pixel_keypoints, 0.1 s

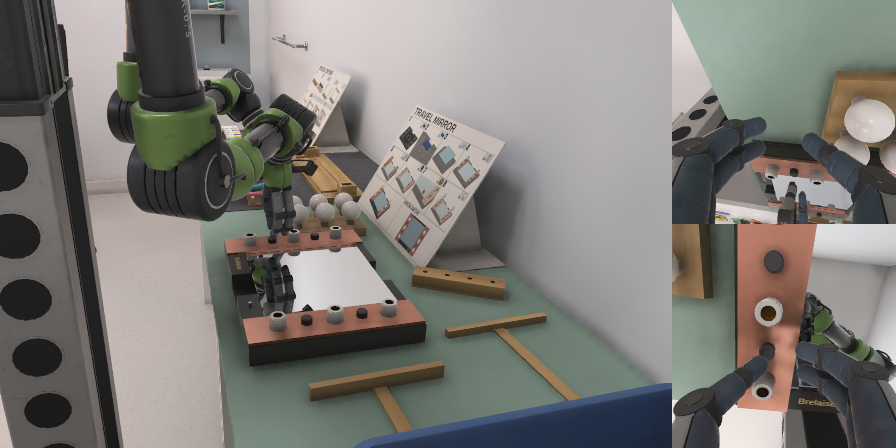R -121 3 1122, -3 93 37, 46 34 -82, 25, tips 0 -23 147, 12 19 146, -12 19 147. L -182 -82 1291, -6 100 -6, 98 7 17, 33, tips 0 25 145, 12 -24 147, -12 -24 146. Base. Camera 505, 3 -93 -37

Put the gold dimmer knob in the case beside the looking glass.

R438407497435489495442499499t500503499i500500499m500499500 L424369500430447499410444500t500500500i500499500m500500500 B500500500
